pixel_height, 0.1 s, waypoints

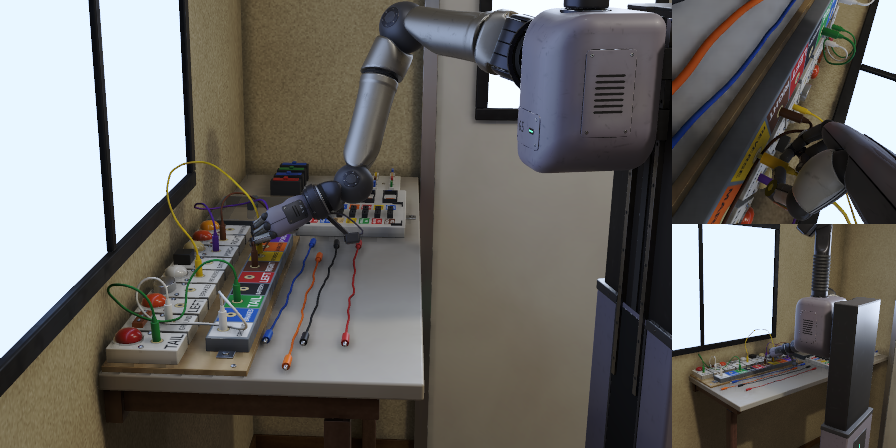R -141 493 1582, -67 56 48, -59 -2 -80, 0, tips 14 31 90, 15 50 91, 5 37 53, -8 36 47. Base. Camera 543, 0 28 96, 100 0 0

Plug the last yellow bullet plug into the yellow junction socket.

R257243046491499490500t501508496i502492496m500500500r500499501 B500501500
